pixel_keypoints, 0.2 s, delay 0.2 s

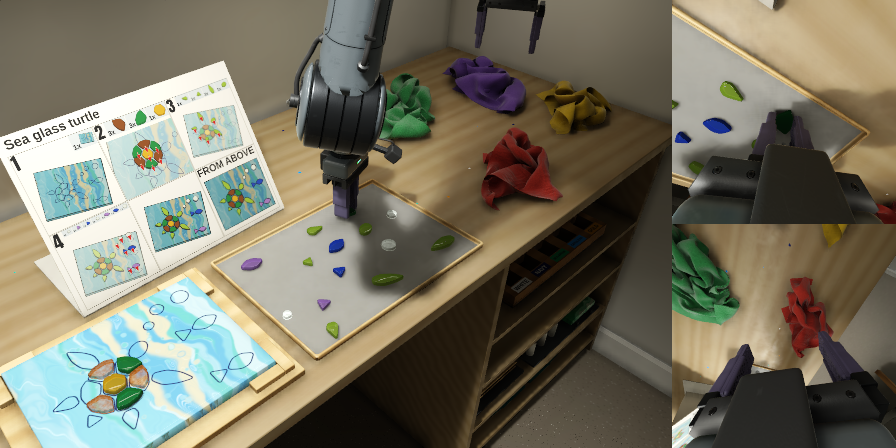R 339 -363 1221, 1 79 61, 95 18 -24, 94. L 19 -34 1171, 1 80 61, 46 -54 71, 23. Base. Camera 708, -1 -80 -61

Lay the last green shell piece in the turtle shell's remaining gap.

R677141500 L494372456497452454493465459 B500500500
